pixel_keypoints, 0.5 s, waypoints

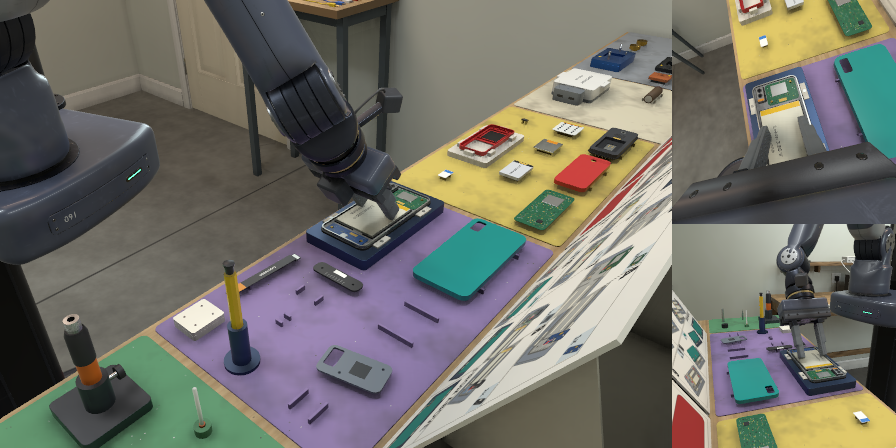R 54 -29 782, 38 44 81, 75 36 -55, 41. Base. Camera 449, -1 -83 -55

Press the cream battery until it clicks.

R506400503521458502556482502 B500500500
